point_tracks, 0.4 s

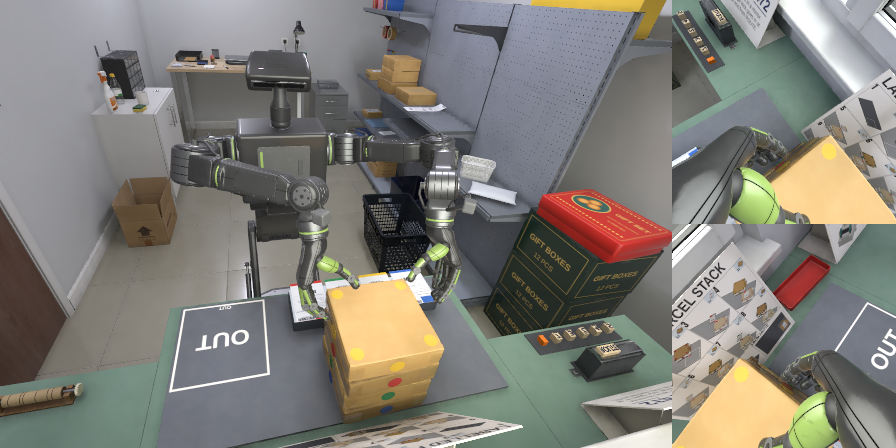R 7 152 685, 67 69 28, -71 71 -6, 72, tips 15 6 125, 21 91 126, 4 94 125, -12 95 122, -27 96 107. L 197 137 733, -59 81 -1, -77 -57 -29, 73, tips 15 -6 126, 21 -93 127, 4 -94 126, -12 -95 122, -27 -96 107. Base. Camera 1612, 6 -82 -57
0: (297.7, 258.5, 0.652)
1: (354.1, 281.0, 0.688)
2: (322.6, 313.2, 0.682)
3: (0.015, 0.006, 0.125)
4: (0.021, 0.091, 0.126)
5: (0.004, 0.094, 0.125)
6: (-0.012, 0.095, 0.122)
7: (-0.027, 0.096, 0.107)
10: (456.7, 241.0, 0.734)
11: (409.9, 274.1, 0.719)
12: (439.1, 295.7, 0.746)
13: (0.015, -0.006, 0.126)
14: (0.021, -0.093, 0.127)
15: (0.004, -0.094, 0.126)
16: (-0.012, -0.095, 0.122)
17: (-0.027, -0.096, 0.107)
base: (0.000, 0.000, 0.000)

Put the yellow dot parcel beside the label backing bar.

0: (297.5, 258.6, 0.652)
1: (355.3, 279.7, 0.688)
2: (321.0, 314.8, 0.682)
3: (0.015, -0.001, 0.125)
4: (0.021, 0.094, 0.125)
5: (0.004, 0.095, 0.125)
6: (-0.012, 0.096, 0.122)
10: (456.7, 241.0, 0.734)
11: (408.7, 273.1, 0.718)
12: (440.3, 296.6, 0.747)
13: (0.015, 0.001, 0.124)
14: (0.021, -0.095, 0.125)
15: (0.004, -0.095, 0.126)
16: (-0.012, -0.096, 0.122)
